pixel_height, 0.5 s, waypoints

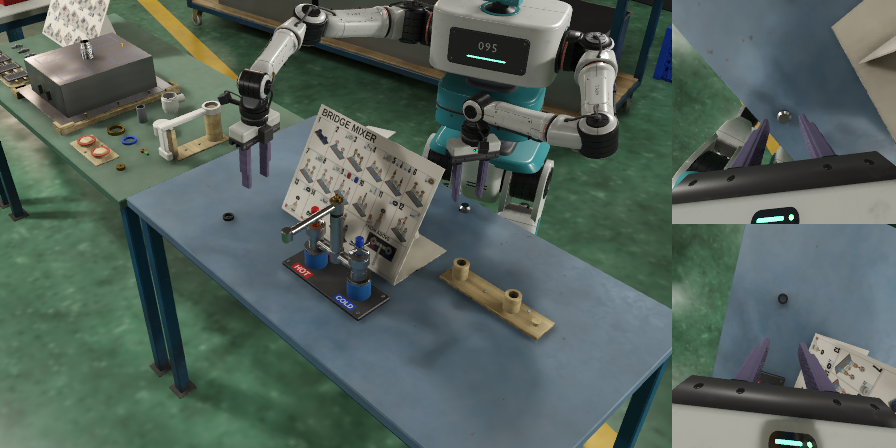R -202 1004 1509, -6 100 4, 61 0 79, 53. L 345 1114 1589, 0 100 0, -97 0 -23, 55. Base. Camera 1168, 0 61 79, 100 0 0

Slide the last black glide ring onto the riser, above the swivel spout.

R231188101510438524500 L466193054 B500500500
